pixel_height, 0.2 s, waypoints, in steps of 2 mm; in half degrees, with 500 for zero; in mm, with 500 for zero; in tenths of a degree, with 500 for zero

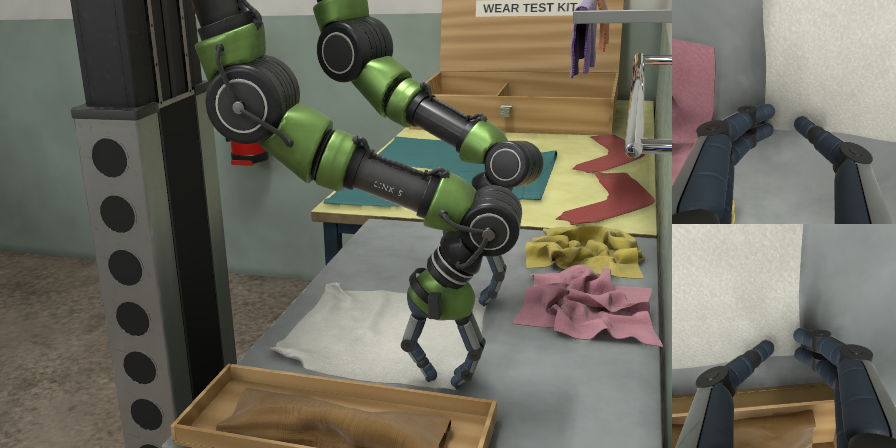R 122 586 1010, 4 100 -2, 95 -4 -32, 21, tips 0 -19 146, 12 18 146, -12 18 146. L 201 585 1263, 4 100 -1, -96 4 28, 21, tips 0 20 146, 12 -18 147, -12 -18 147. Base. Camera 1405, -2 34 94, 100 5 0

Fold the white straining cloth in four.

R443371409500500500501t500499499i500500500m500501500 L472292410500500500501t500499499i500500501m500500501 B500500500
